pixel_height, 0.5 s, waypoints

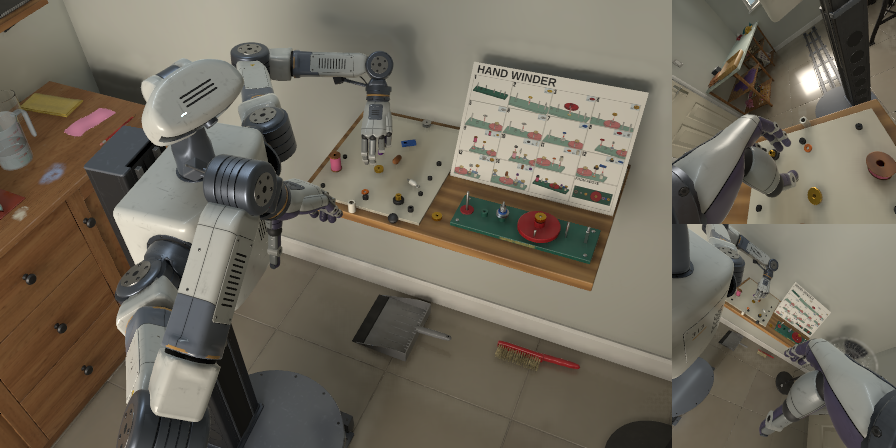R -127 728 723, -1 100 0, 53 0 85, 96, tips 15 -12 123, 21 106 124, 4 106 125, -13 107 122, -28 104 102. L -6 1078 1353, -2 100 -1, 15 1 99, 37, tips 15 -21 124, 24 -73 125, 6 -73 126, -10 -40 66, -21 -39 60. Base. Camera 1186, -6 70 71, 100 9 0

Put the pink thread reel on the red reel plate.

R296235458 L333148080500558497500t500500500i500500500m500500500r500500499l500500500 B500500500
